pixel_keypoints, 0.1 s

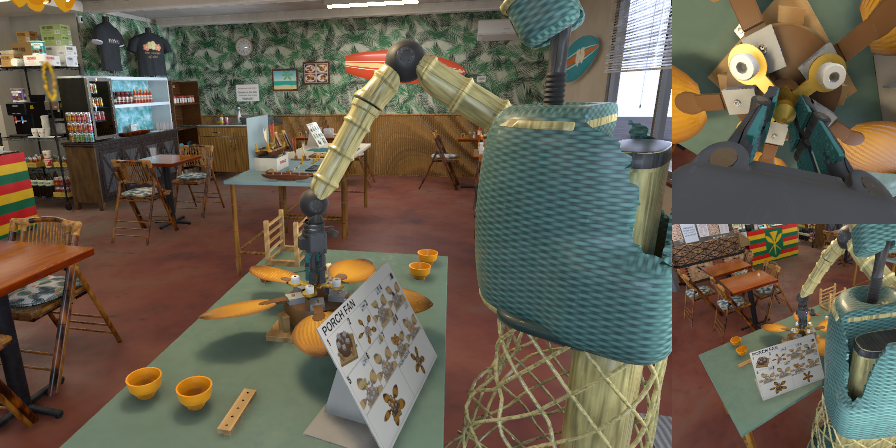R -63 160 1492, 1 96 27, 35 25 -90, 25. Base. Camera 1491, -2 -96 -27

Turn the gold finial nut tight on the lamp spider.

R478521501475571506482582496 B500500500
